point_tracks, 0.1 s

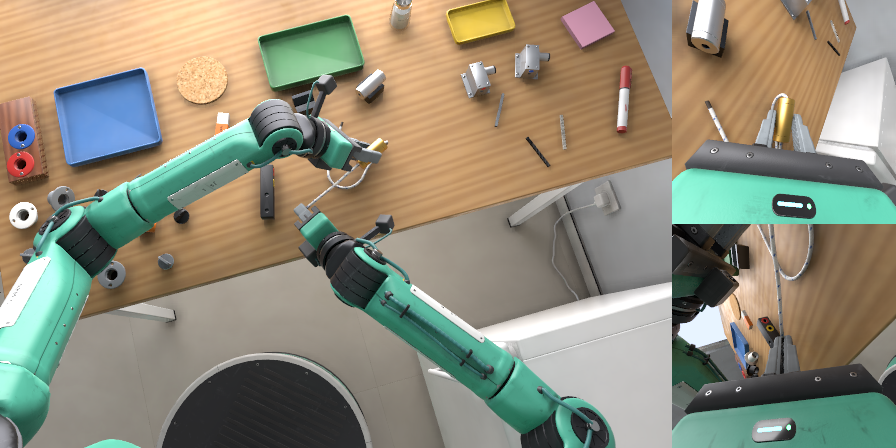R -59 -20 1007, -46 -49 74, 48 57 67, 2. L 59 -130 1025, 73 9 67, 53 55 -65, 24. Camera 1023, 0 -21 -98
0: (332.6, 246.7, 0.918)
1: (298.9, 208.4, 1.000)
2: (305.2, 215.6, 1.014)
10: (317.8, 138.9, 0.944)
11: (374.5, 157.2, 1.011)
12: (360.8, 145.8, 1.039)

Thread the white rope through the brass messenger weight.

0: (335.5, 252.3, 0.919)
1: (301.8, 214.0, 1.001)
2: (307.6, 220.4, 1.015)
10: (328.2, 146.8, 0.937)
11: (376.4, 160.3, 1.020)
12: (369.6, 153.7, 1.031)
